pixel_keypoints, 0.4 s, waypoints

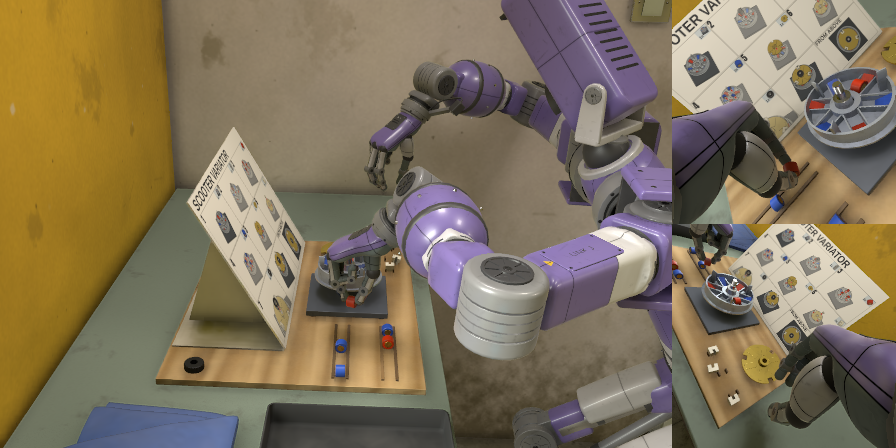R 113 -88 1468, -2 91 40, -88 18 -45, 29, tips 15 25 124, 23 69 126, 6 69 125, -10 40 66. L 25 116 1165, -5 92 39, 94 17 -28, 2, tips 15 -33 124, 16 -57 126, 7 -44 66, -10 -41 58. Base. Camera 657, 2 -92 -40

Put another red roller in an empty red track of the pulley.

R557351500t500500500m500500500r500501500 L514458528512560524503555526t501488496i502512496m500500497r500499498
